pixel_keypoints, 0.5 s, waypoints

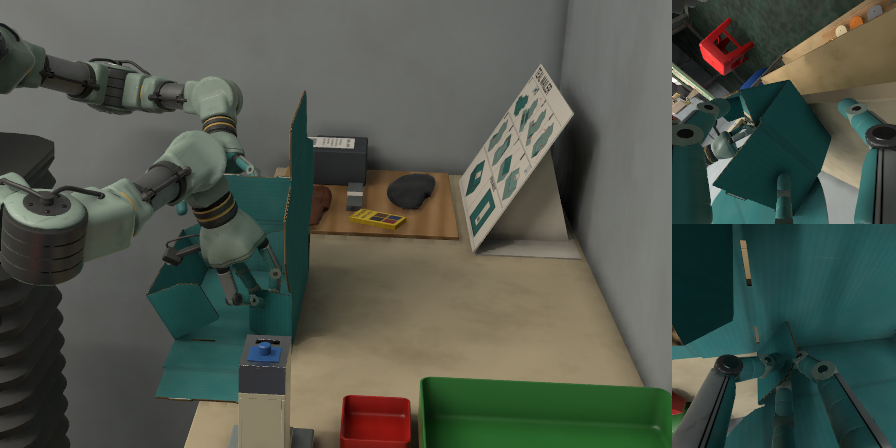R -107 110 1607, 36 80 47, 46 -59 66, 0, tips 0 -7 141, 3 4 147, -6 3 147. L -186 -20 1871, 11 86 -50, 14 48 87, 131, tips 0 74 147, 64 -37 146, -63 -37 147. Base. Camera 707, 3 -94 -34

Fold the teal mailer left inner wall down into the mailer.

R393526503415643495434607510t500517490i467479466m535480466 L364409496394524505370468497t500506500i505497500m492494499 B500500500
